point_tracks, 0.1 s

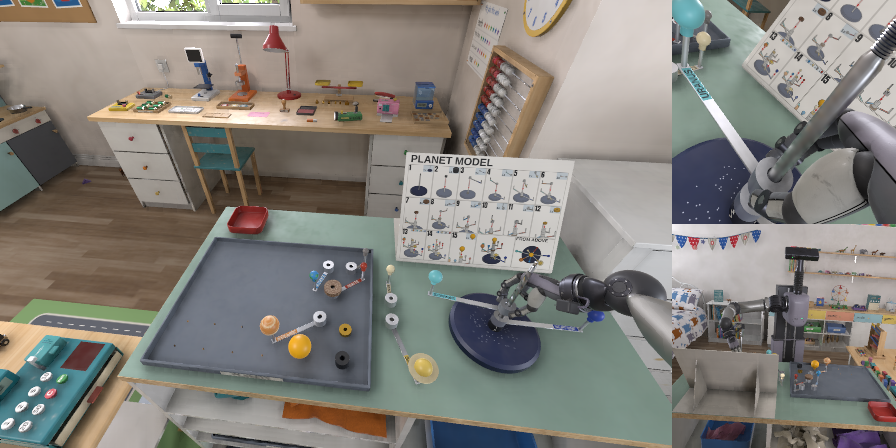R 359 170 618, -37 74 57, -15 -65 75, 22, tips 13 21 104, 20 56 105, 6 57 105, -8 34 52. Base. Head -8 41. Camera 1437, 0 -76 -65
0: (552.6, 266.7, 0.550)
1: (513.4, 313.3, 0.602)
2: (501.6, 295.9, 0.633)
3: (0.013, 0.021, 0.104)
4: (0.020, 0.056, 0.105)
5: (0.006, 0.057, 0.105)
6: (-0.008, 0.034, 0.052)
base: (0.000, 0.000, 0.000)
head: (-0.139, 0.714)

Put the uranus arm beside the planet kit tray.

0: (564.9, 249.3, 0.520)
1: (520.3, 296.7, 0.578)
2: (511.8, 285.2, 0.598)
3: (0.015, 0.044, 0.097)
4: (0.018, 0.045, 0.102)
5: (0.005, 0.046, 0.101)
6: (-0.008, 0.034, 0.051)
